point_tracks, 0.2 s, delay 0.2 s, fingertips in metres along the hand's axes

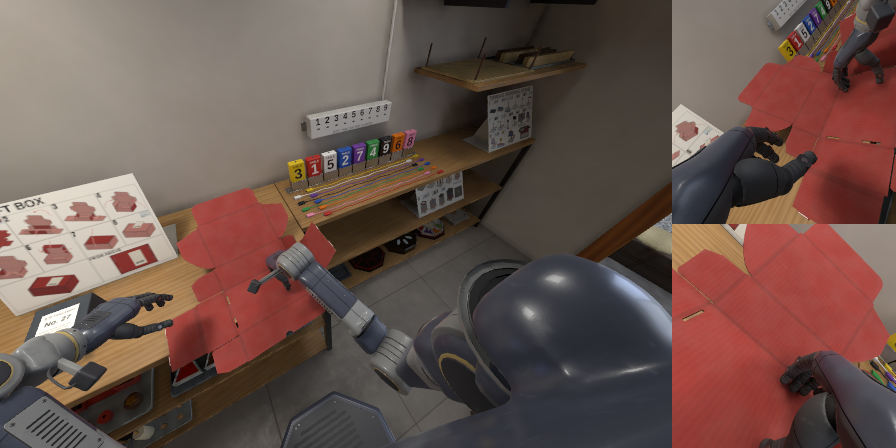R -177 174 718, 0 70 72, -64 -55 53, 65, tips 15 6 125, 21 87 125, 4 85 125, -13 87 122, -28 89 109. L -417 229 506, 2 56 83, -10 83 -55, 33, tips 57 -55 114, 24 -110 122, 3 -96 131, -14 -83 125, -30 -74 110. Base. Head -28 46. Camera 1475, 0 -69 -72
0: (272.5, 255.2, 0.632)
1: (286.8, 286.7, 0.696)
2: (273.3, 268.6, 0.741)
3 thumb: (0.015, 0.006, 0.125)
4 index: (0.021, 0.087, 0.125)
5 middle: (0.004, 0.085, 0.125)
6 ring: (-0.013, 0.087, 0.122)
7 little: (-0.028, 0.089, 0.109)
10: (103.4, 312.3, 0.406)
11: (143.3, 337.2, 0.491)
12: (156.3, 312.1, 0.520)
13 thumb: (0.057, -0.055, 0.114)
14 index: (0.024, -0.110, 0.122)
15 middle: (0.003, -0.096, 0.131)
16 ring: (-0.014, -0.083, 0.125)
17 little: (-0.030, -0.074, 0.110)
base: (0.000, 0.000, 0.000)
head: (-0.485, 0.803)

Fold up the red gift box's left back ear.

0: (273.4, 258.3, 0.641)
1: (286.6, 287.8, 0.707)
2: (275.6, 273.2, 0.745)
3 thumb: (0.016, 0.016, 0.125)
4 index: (0.021, 0.083, 0.126)
5 middle: (0.004, 0.084, 0.125)
7 little: (-0.028, 0.090, 0.109)
10: (103.6, 311.9, 0.407)
11: (143.7, 336.3, 0.493)
12: (156.2, 312.3, 0.520)
13 thumb: (0.061, -0.101, 0.075)
14 index: (0.027, -0.142, 0.098)
15 middle: (0.004, -0.153, 0.102)
16 ring: (-0.018, -0.145, 0.098)
17 little: (-0.039, -0.119, 0.089)
